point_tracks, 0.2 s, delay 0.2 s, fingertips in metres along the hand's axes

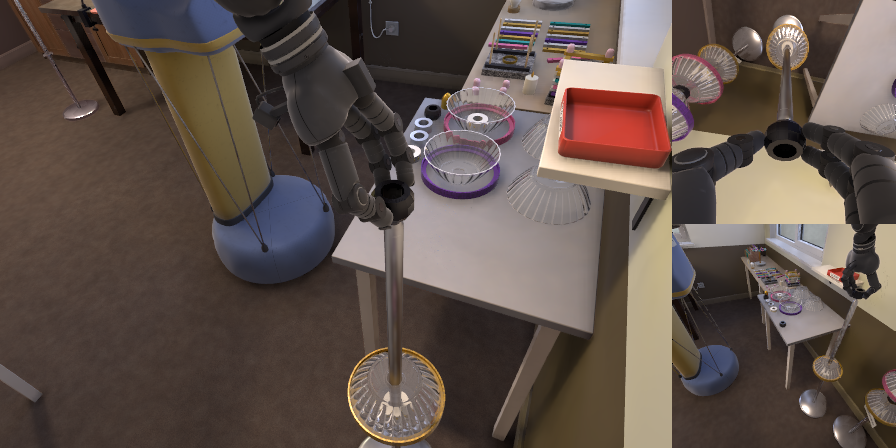R 58 -36 502, 50 68 53, 28 -71 65, 42, tips 0 -34 176, 15 31 178, -15 32 178. Base. Camera 1500, -10 -69 -71
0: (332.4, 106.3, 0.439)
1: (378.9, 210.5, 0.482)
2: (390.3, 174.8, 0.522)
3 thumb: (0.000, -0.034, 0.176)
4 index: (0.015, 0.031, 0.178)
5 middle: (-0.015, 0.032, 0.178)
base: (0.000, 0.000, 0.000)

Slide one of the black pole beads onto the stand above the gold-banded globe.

0: (333.9, 126.9, 0.456)
1: (380.4, 221.1, 0.504)
2: (388.7, 193.9, 0.535)
3 thumb: (0.000, -0.020, 0.173)
4 index: (0.015, 0.021, 0.175)
5 middle: (-0.015, 0.020, 0.175)
